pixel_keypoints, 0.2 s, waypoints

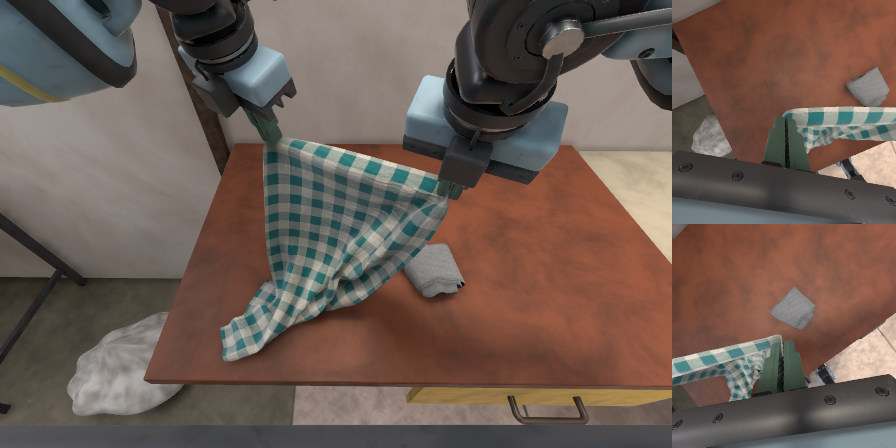R 131 -43 340, 14 38 92, 90 34 -27, 3. L -89 -123 399, 14 38 92, 80 51 -33, 1. Base. Head 0 50. Camera 1342, 0 -64 -77

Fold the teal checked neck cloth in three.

R682222340615377402643386401 L365158324425320384414313378 B500500500
